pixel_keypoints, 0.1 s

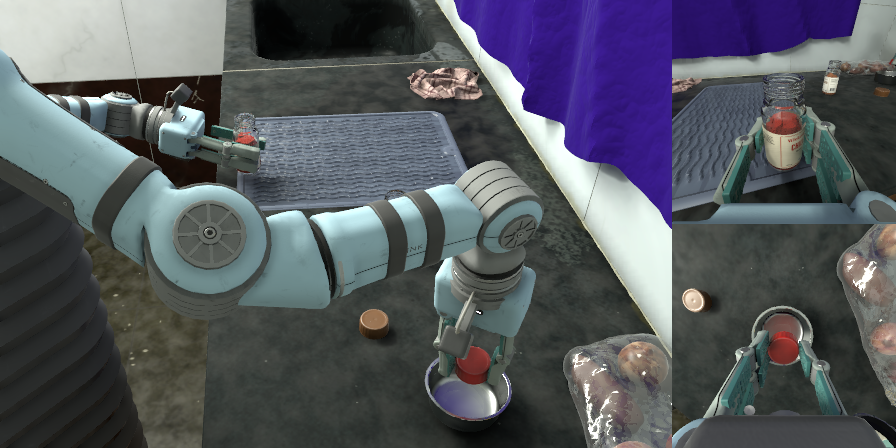R 150 148 713, 7 70 71, 87 30 -39, 37. L -143 -125 1105, 97 25 2, -15 61 -78, 40. Camera 647, 0 -79 -62

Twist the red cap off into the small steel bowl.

R643611512613699508654724513 L347361500412400503418377497
